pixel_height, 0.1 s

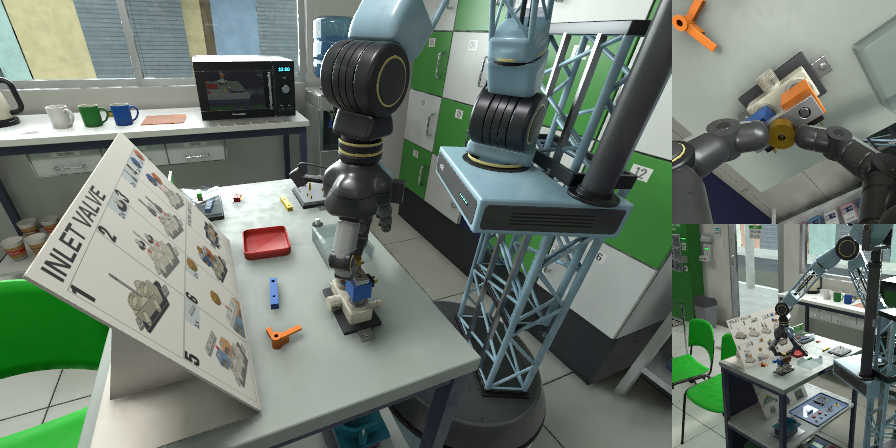R 36 326 439, 0 100 1, 31 -1 95, 21, tips 0 -25 158, 30 119 162, 0 19 159, -30 119 162. Camera 427, 1 50 86, 100 -2 0

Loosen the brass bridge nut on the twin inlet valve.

R352260102500461499485t500504499i500492506m500497499r500493505
